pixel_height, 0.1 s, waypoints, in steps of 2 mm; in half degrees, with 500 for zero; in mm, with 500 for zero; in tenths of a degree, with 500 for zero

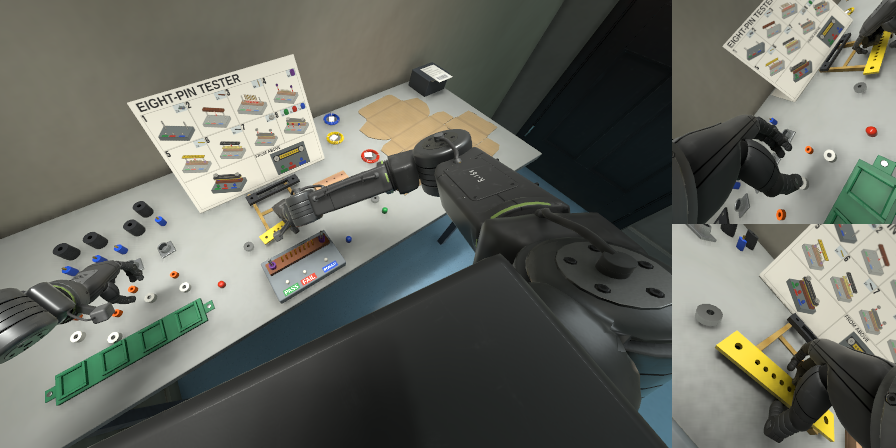R -144 622 370, 0 100 0, -67 0 74, 28, tips 12 11 91, 13 68 92, 5 37 62, -8 34 56, -18 33 50. L -415 497 144, 0 100 0, 21 0 -98, 30, tips 13 -18 105, 20 -61 106, 6 -60 106, -8 -33 55, -18 -33 50. Base. Camera 1433, 0 86 51, 100 0 0

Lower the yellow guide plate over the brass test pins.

R286223406500500500491t501506500i501494500m500500499r500500499l500500500 L132287468500500500501t500500500i500499500m500500500r500500500l500500499 B500500500
